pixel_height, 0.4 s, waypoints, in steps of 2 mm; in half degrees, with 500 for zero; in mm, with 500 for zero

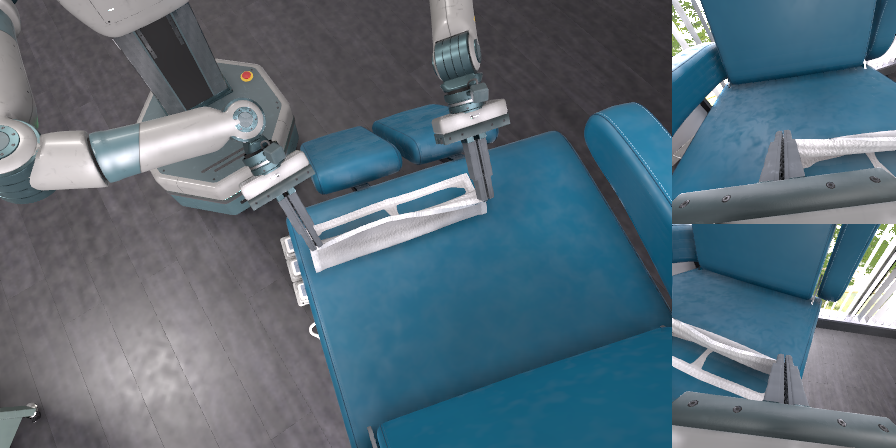R -88 739 241, 42 64 -64, -84 0 -54, 2. L 248 740 336, 26 59 -76, -95 0 -32, 3. Camera 1472, -6 93 35, 100 6 0

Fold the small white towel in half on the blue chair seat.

R308228348491500494501 L472184348496500499497
